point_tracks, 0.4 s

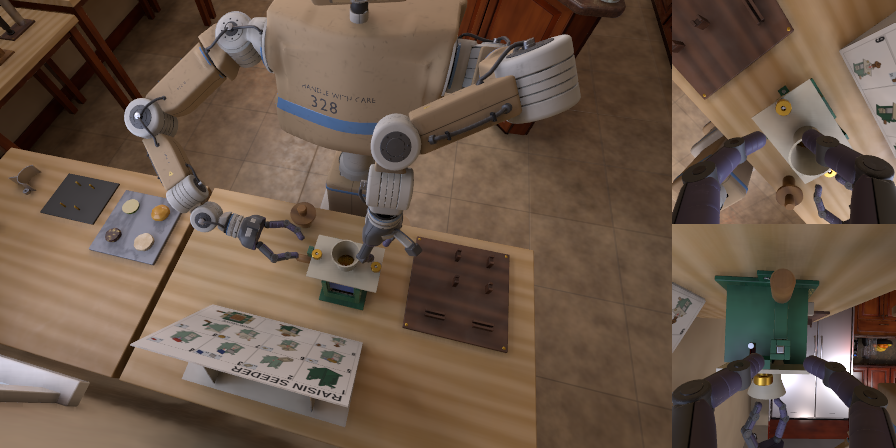R -104 56 900, 94 32 15, 22 -86 45, 35, tips 0 -26 146, 0 26 147. L 91 54 735, 4 47 88, -73 62 -30, 32, tips 0 25 146, 0 -24 147. Base. Camera 913, -4 -47 -88
0: (250.7, 230.0, 0.882)
1: (292.3, 253.9, 0.888)
2: (298.1, 235.1, 0.912)
3: (0.000, -0.026, 0.146)
4: (0.000, 0.026, 0.147)
10: (382.2, 221.7, 0.629)
11: (369.1, 256.2, 0.727)
12: (386.1, 240.5, 0.743)
13: (0.000, 0.025, 0.146)
14: (0.000, -0.024, 0.147)
base: (0.000, 0.000, 0.000)

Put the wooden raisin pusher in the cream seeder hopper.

0: (252.1, 208.0, 0.862)
1: (292.6, 233.0, 0.906)
2: (294.4, 213.7, 0.938)
3: (0.000, -0.029, 0.146)
4: (0.000, 0.028, 0.147)
10: (382.2, 219.4, 0.622)
11: (369.1, 254.5, 0.720)
12: (386.2, 238.6, 0.735)
13: (0.000, 0.024, 0.146)
14: (0.000, -0.025, 0.147)
